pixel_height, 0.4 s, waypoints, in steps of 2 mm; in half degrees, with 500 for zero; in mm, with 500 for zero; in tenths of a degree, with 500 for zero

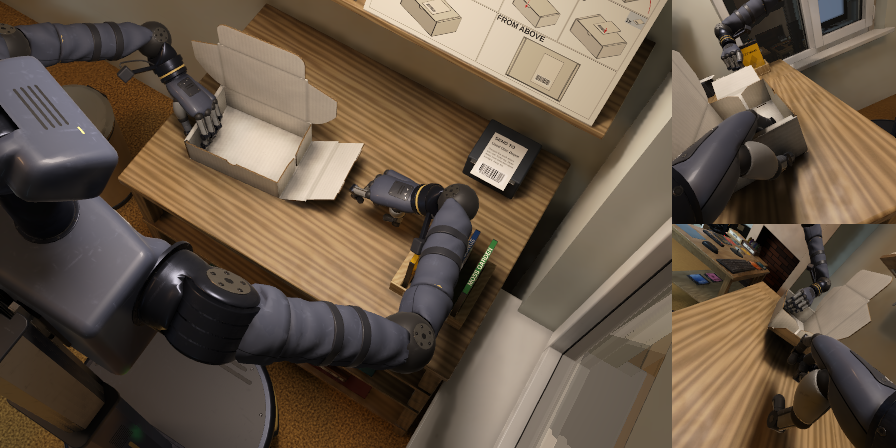R 115 1389 662, -24 96 13, -84 -28 46, 30, tips 16 16 107, 16 78 107, 7 43 74, -10 40 66, -21 39 60. L -257 1426 839, -1 91 -41, -82 23 53, 8, tips 18 -45 123, 20 -75 125, 3 -61 128, -12 -61 121, -27 -63 109. Base. Camera 2228, 3 91 41, 100 -3 0

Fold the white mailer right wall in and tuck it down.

R371208419500500500506t501496508i500507510m499501512r499500503l500500501 L192142395497499503492t499488495i500503500m501513495r500500500l500500500 B500500500
